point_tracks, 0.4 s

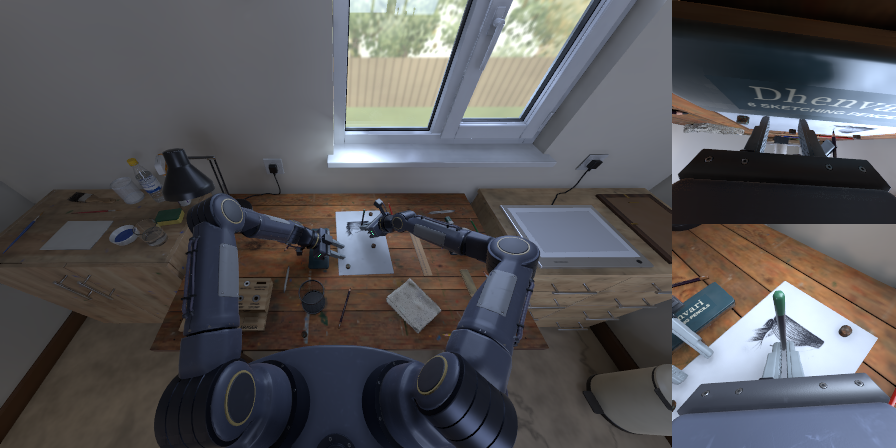R 119 13 957, -53 10 84, 66 -57 48, 7. L 22 110 902, 79 37 49, -4 -77 64, 40. Base. Head 0 50. Camera 780, 0 -64 -77
0: (382.8, 223.2, 0.856)
1: (361.0, 227.8, 0.951)
2: (364.8, 224.1, 0.964)
10: (315.6, 240.6, 0.843)
11: (340.0, 244.2, 0.921)
12: (340.9, 256.9, 0.883)
base: (0.000, 0.000, 0.000)
head: (0.000, 0.871)

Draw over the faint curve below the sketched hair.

0: (386.8, 220.1, 0.869)
1: (364.2, 226.1, 0.959)
2: (366.4, 223.1, 0.970)
10: (315.9, 241.1, 0.845)
11: (340.1, 244.7, 0.923)
12: (340.9, 257.3, 0.885)
